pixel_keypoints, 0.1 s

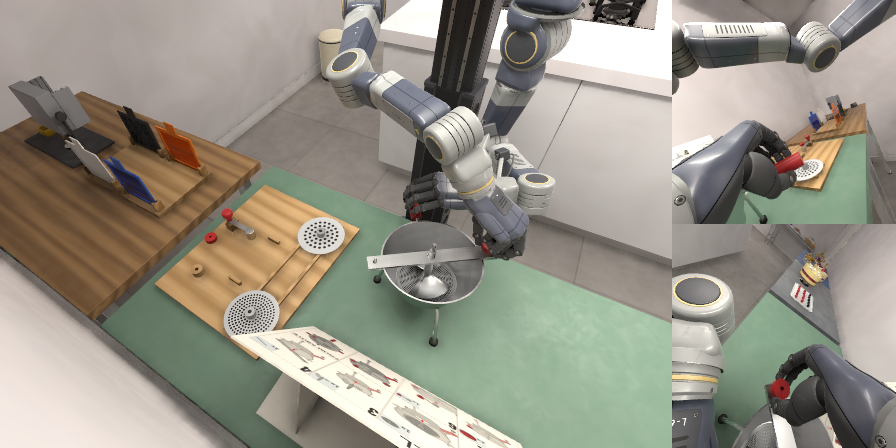R 288 39 650, 5 65 76, 80 43 -42, 22, tips 16 27 124, 24 64 125, 6 63 125, -10 43 56, -22 42 51. L 174 -58 784, -67 26 70, 74 35 58, 18, tips 15 -31 124, 21 -64 126, 4 -64 125, -13 -63 122, -28 -61 109. Base. Camera 710, -5 -65 -76

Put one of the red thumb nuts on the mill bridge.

R674463500647524498659537503t500513497i499493498m500495498r500500500l500500500 L625433501579464495573458506t500489497i500506498m500504498r500502499l500501500 B500500500
